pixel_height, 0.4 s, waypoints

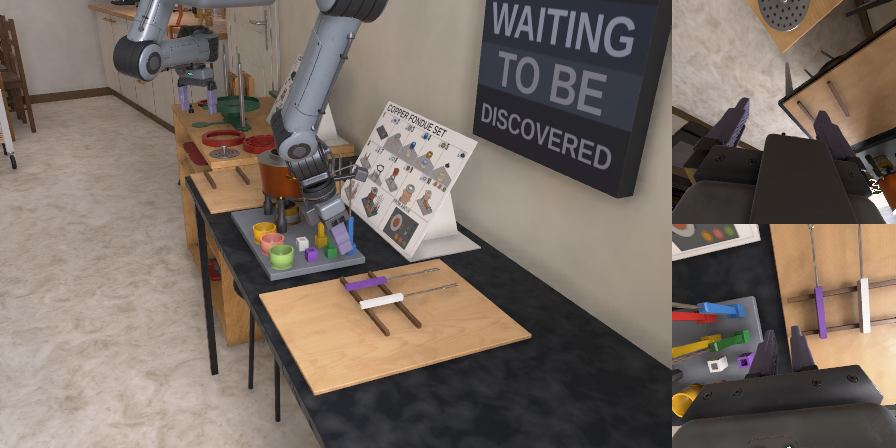R 15 545 1109, 33 93 15, 39 1 -92, 22. L -421 438 1837, 0 100 0, 90 0 -44, 94. Base. Camera 633, 0 41 91, 100 -1 0

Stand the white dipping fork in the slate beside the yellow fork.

R363252095479500549500 L198107196500500500500 B500500500
